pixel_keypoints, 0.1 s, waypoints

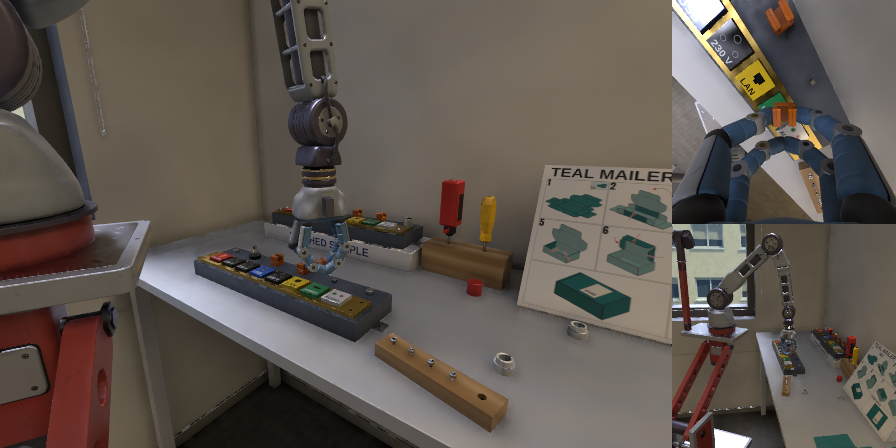R -27 77 604, 2 97 26, 93 -11 35, 16, tips 19 -15 145, 18 17 146, -18 4 142, -18 -5 142. Camera 324, -1 -97 -25

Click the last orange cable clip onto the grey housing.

R499466562495558559504553561t500540472i500446454m500459463r500541463
